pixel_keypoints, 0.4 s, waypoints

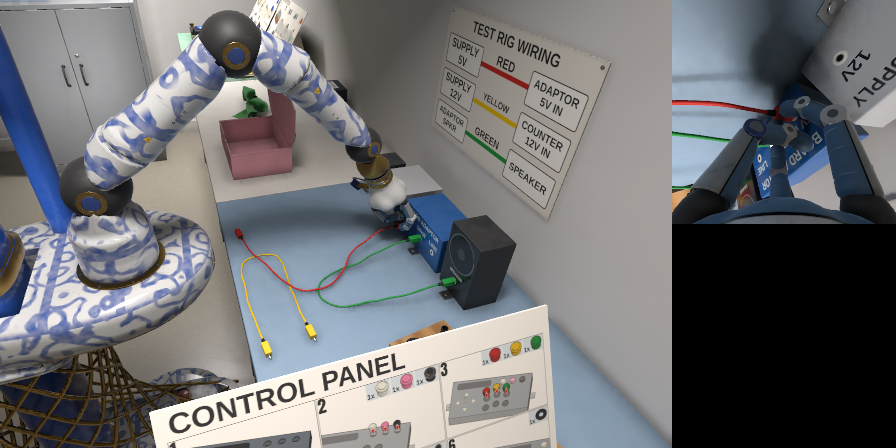R 158 -2 1053, 41 63 66, 85 -53 -1, 16, tips 0 24 113, 11 -3 140, -12 -5 139. Base. Camera 669, 4 -80 -60

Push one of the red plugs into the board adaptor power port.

R549447501556505501574489501t500500499i510506498m490506498 B500500500
